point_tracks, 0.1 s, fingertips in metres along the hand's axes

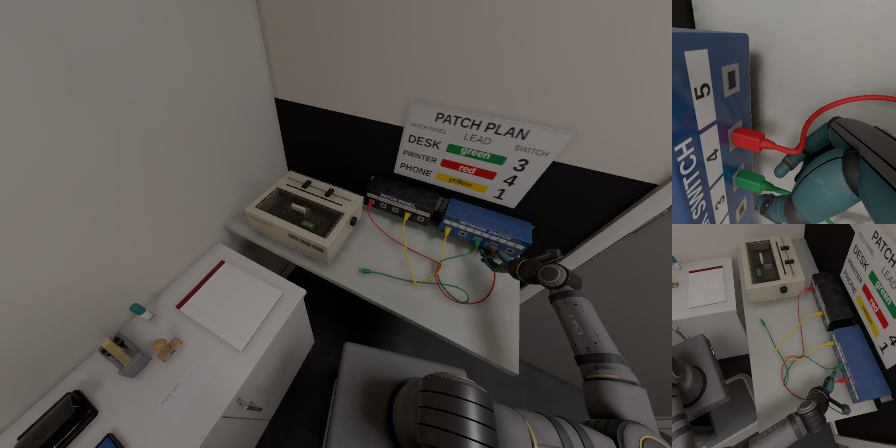R 492 82 743, -31 -65 69, 6 71 70, 10, tips 13 23 104, 13 56 105, 5 36 63. Base. Camera 694, 0 -67 -74
0: (514.8, 277.5, 0.660)
1: (485.3, 244.8, 0.732)
2: (481.6, 250.6, 0.753)
3 thumb: (0.013, 0.023, 0.104)
4 index: (0.013, 0.056, 0.105)
5 middle: (0.005, 0.036, 0.063)
base: (0.000, 0.000, 0.000)

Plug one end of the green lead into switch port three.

0: (529.8, 272.6, 0.623)
1: (489.1, 244.1, 0.698)
2: (487.0, 250.2, 0.718)
3 thumb: (0.012, 0.022, 0.104)
4 index: (0.013, 0.055, 0.105)
5 middle: (0.005, 0.036, 0.062)
